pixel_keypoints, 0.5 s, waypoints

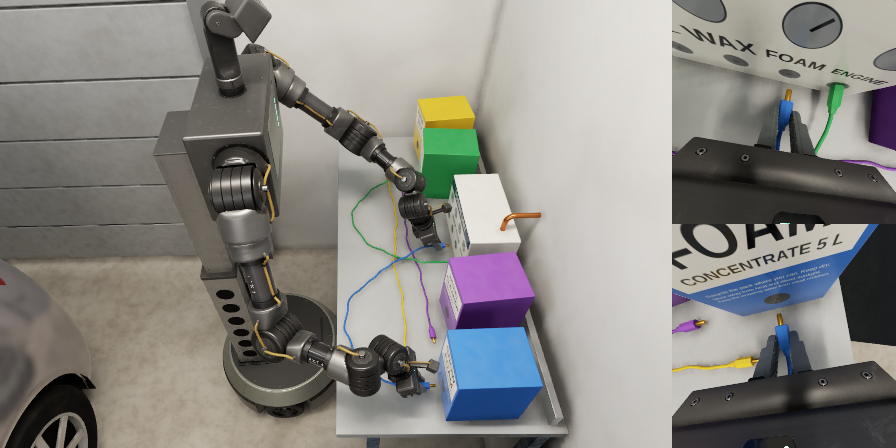R 224 425 1181, 50 57 65, 1 75 -67, 17. L 340 68 1491, 50 58 64, -1 74 -67, 17. Base. Camera 1234, -4 -66 -75

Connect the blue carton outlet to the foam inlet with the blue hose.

R569715498586733493587745503 L590497500603531505602524497 B500500500
